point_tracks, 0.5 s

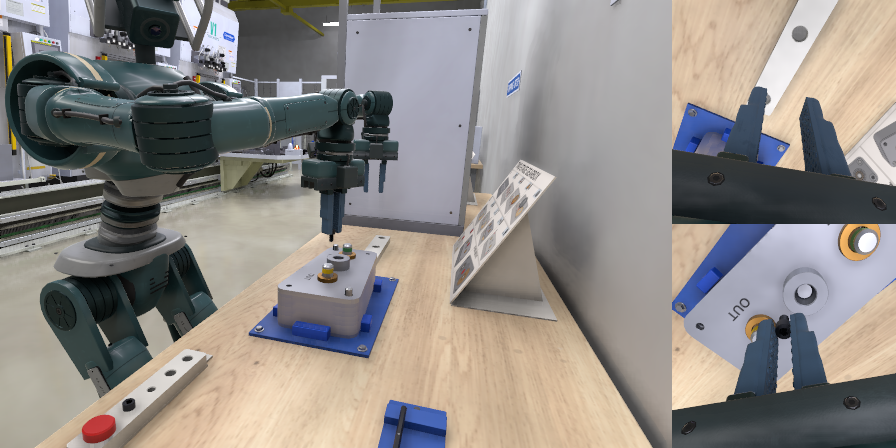R -8 5 735, -4 97 24, 75 -13 65, 12. L 97 -94 1042, -3 97 24, 100 3 -2, 28. Base. Camera 338, 3 -97 -24
0: (333.5, 159.3, 0.706)
1: (324.1, 226.7, 0.725)
2: (337.3, 224.4, 0.746)
10: (374.7, 139.4, 1.014)
11: (381.6, 187.0, 1.042)
12: (363.2, 186.4, 1.043)
base: (0.000, 0.000, 0.000)

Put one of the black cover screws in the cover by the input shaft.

0: (363.9, 150.6, 0.784)
1: (358.8, 211.8, 0.803)
2: (362.9, 210.1, 0.821)
10: (374.7, 139.2, 1.014)
11: (381.6, 186.8, 1.042)
12: (363.2, 186.3, 1.043)
